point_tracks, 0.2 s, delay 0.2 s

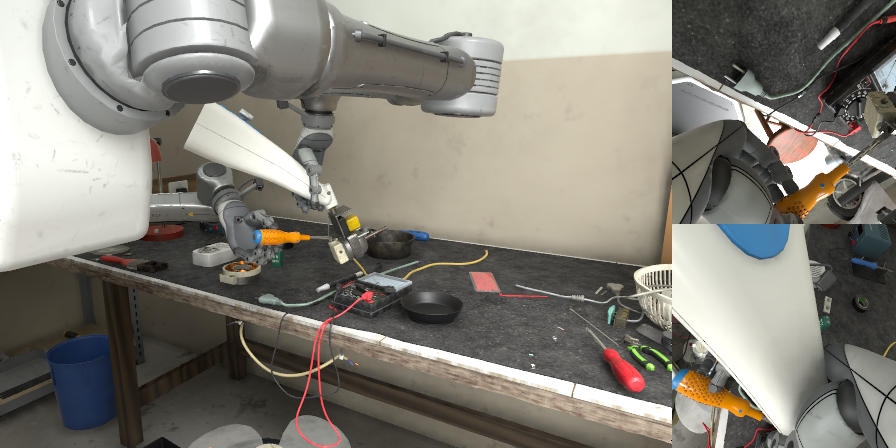R -47 -42 985, 20 95 -25, -41 32 86, 11, tips 17 38 132, 26 68 134, 7 62 131, -11 75 130. L -120 26 962, 64 4 -77, -3 -100 -8, 18, tips 15 -31 134, 25 -64 135, 6 -67 135, -11 -64 131. Camera 389, -1 -98 -22
0: (300.1, 146.1, 1.015)
1: (314.2, 198.9, 0.971)
2: (308.4, 204.4, 0.998)
3: (0.017, 0.038, 0.132)
4: (0.026, 0.068, 0.134)
5: (0.007, 0.062, 0.131)
6: (-0.011, 0.075, 0.130)
10: (241.3, 232.9, 1.054)
11: (272.0, 226.7, 0.960)
12: (272.7, 246.6, 0.963)
13: (0.015, -0.031, 0.134)
14: (0.025, -0.064, 0.135)
15: (0.006, -0.067, 0.135)
16: (-0.011, -0.064, 0.131)

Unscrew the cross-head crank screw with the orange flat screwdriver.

0: (299.5, 144.1, 1.014)
1: (312.7, 198.1, 0.976)
2: (309.0, 201.7, 0.993)
3: (0.009, 0.067, 0.120)
4: (0.024, 0.059, 0.132)
5: (0.007, 0.056, 0.129)
6: (-0.011, 0.062, 0.126)
10: (236.3, 241.7, 1.006)
11: (280.6, 230.3, 0.937)
12: (282.0, 242.8, 0.937)
13: (0.008, -0.069, 0.117)
14: (0.023, -0.048, 0.129)
15: (0.006, -0.053, 0.128)
16: (-0.011, -0.059, 0.129)
